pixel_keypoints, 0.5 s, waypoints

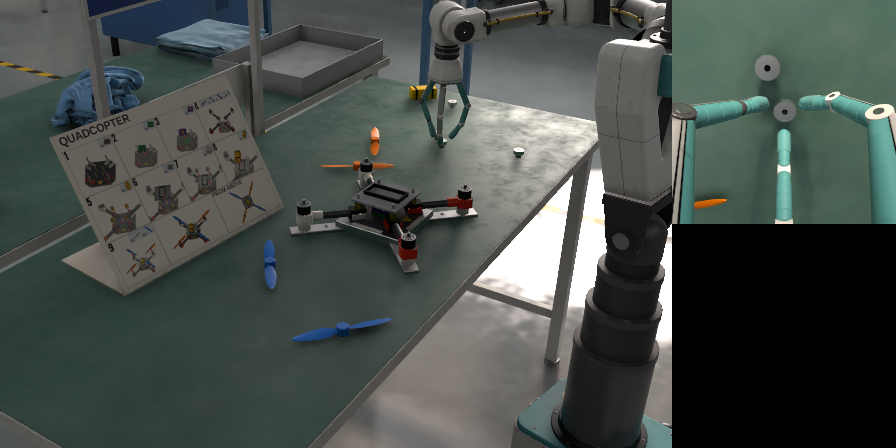R 264 -220 2008, 1 87 48, 71 34 -61, 36, tips 0 -25 199, 21 12 198, -21 12 198. Base. Camera 817, 0 -87 -49

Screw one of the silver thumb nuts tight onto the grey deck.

R607306503594369504614379502t500497501i502501501m498501501 B500500500
